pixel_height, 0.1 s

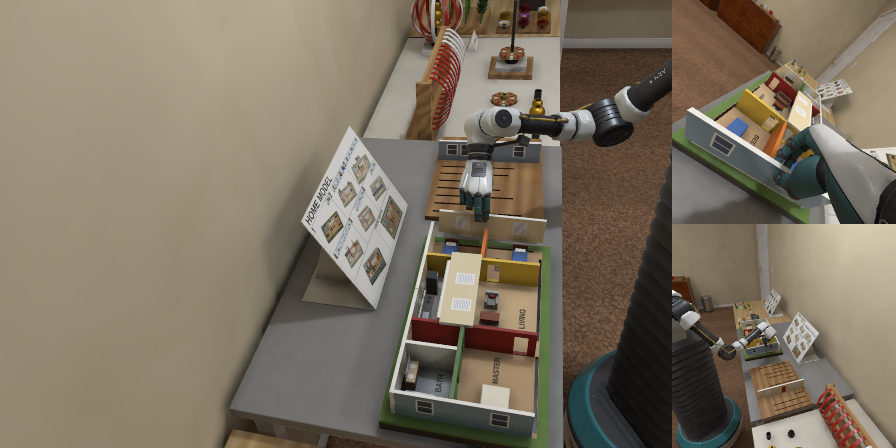R 254 955 1173, -3 99 -11, -25 -12 -96, 3, tips 15 38 124, 24 56 125, 6 56 125, -10 41 60, -21 40 55. Base. Camera 1078, -7 62 78, 99 12 0

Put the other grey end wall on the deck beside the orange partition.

R478217120501502499497t502519493i497491497m499492496r500500500l501500500 B500500500
